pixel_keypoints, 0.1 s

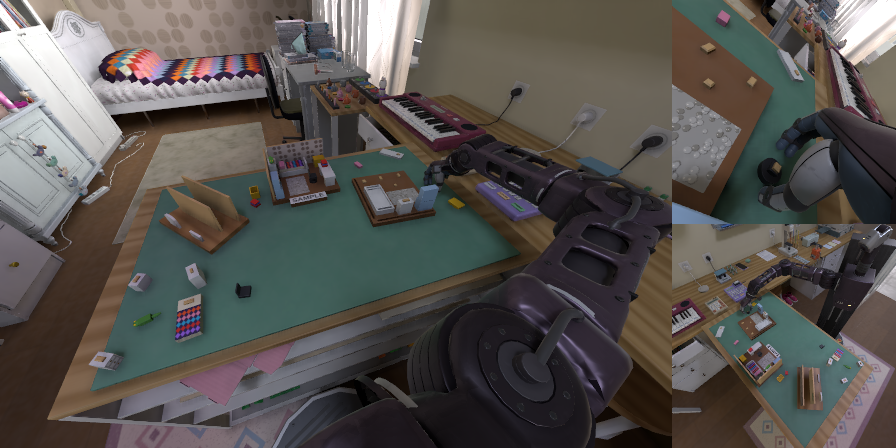R 298 -116 699, 1 67 74, -9 -74 67, 41, tips 13 12 105, 20 66 105, 6 67 105, -8 33 56, -18 33 50. Base. Head -38 46. Camera 462, -2 -69 -73

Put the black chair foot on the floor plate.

R606396510597457510589438509t500500500i500500500m500500500r500500500l500500500 B500500500
